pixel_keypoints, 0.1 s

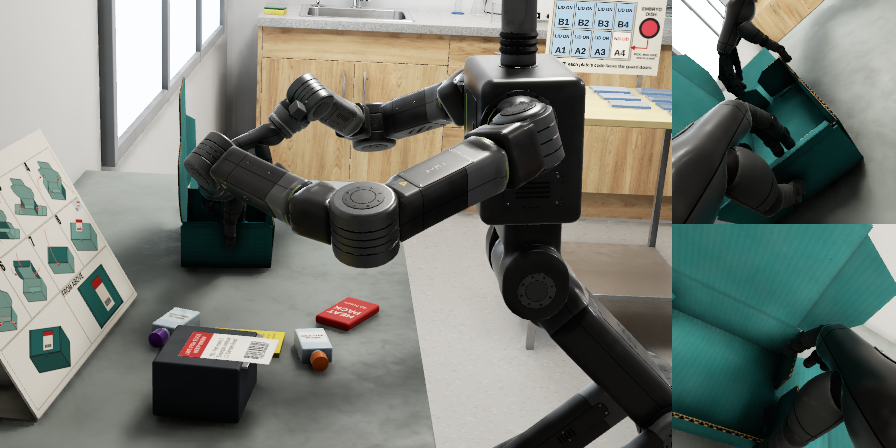R -183 -65 2037, -16 98 12, -99 -15 -4, 96, tips 15 -17 120, 21 99 126, 6 113 123, -13 98 122, -28 97 106. L -179 15 1840, -4 85 52, -4 52 -86, 33, tips 15 -21 124, 24 -69 126, 7 -68 125, -10 -41 61, -21 -40 55. Base. Camera 1490, 4 -95 -30

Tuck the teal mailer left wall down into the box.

R412361501434459501375448502t500501500i500504499m498495502r500505499l500506497 L395423503394525502397509496t500498499i499507499m500502499r499500501l500500500 B500500500
